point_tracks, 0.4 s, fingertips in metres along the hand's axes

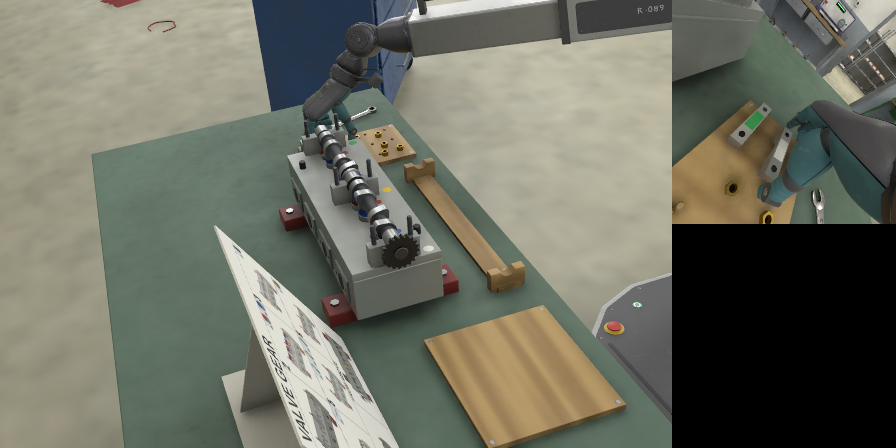R -18 -169 1796, 11 83 55, -93 28 -23, 60, tips 15 -7 122, 15 100 119, 6 36 87, -9 32 79, -18 32 71. Base. Camera 850, -12 -83 -55
0: (319.5, 91.3, 1.730)
1: (343.9, 138.2, 1.806)
2: (308.6, 148.0, 1.787)
3 thumb: (0.015, -0.007, 0.122)
4 index: (0.015, 0.100, 0.119)
5 middle: (0.006, 0.036, 0.087)
6 ring: (-0.009, 0.032, 0.079)
7 little: (-0.018, 0.032, 0.071)
base: (0.000, 0.000, 0.000)

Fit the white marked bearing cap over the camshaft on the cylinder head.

0: (319.5, 91.3, 1.730)
1: (340.4, 139.2, 1.804)
2: (312.2, 147.0, 1.789)
3 thumb: (0.015, 0.004, 0.122)
4 index: (0.015, 0.093, 0.122)
6 ring: (-0.009, 0.031, 0.078)
7 little: (-0.017, 0.032, 0.071)
